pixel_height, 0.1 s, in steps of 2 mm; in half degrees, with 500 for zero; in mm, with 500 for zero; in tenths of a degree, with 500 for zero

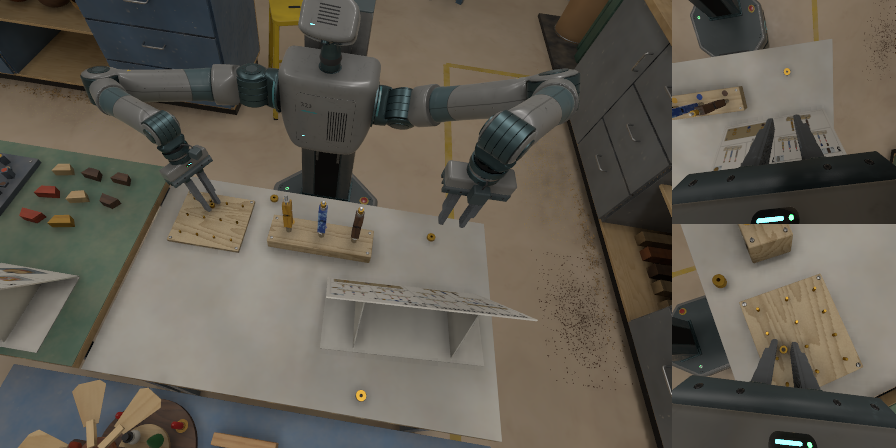R -313 906 609, 31 92 -24, -62 1 -79, 25. L 313 671 432, 0 100 0, 99 0 -14, 36. Base. Camera 1756, 6 85 52, 100 -7 0

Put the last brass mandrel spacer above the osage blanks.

R210202425500500500475 L452218543500500500500 B500500500
